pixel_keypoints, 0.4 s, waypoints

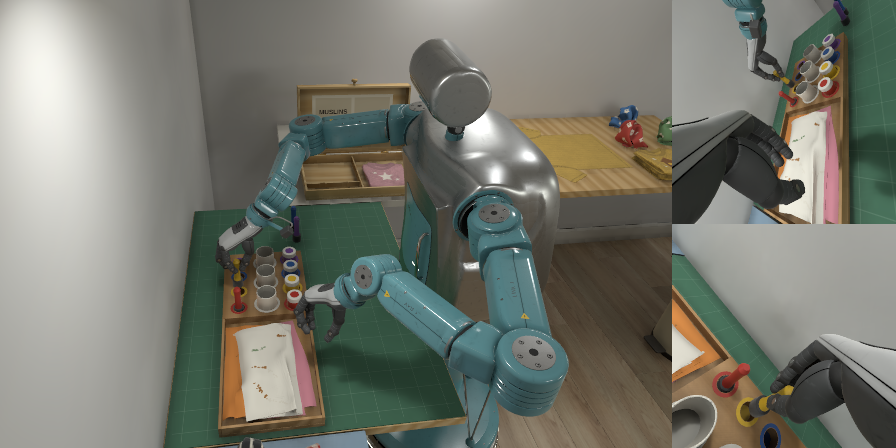R -242 106 1228, -8 79 60, -95 13 -30, 5, tips 16 35 124, 21 52 125, 4 58 125. L -33 214 1012, -14 88 46, 81 37 -46, 30, tips 15 -24 124, 21 -69 125, 4 -69 125. Base. Camera 1696, 4 -81 -59

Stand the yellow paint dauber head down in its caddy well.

R400513508405569507398571508t499507498i501499500m500495498 L490584500491665501474650498t500500500i500500500m500500500 B500500500
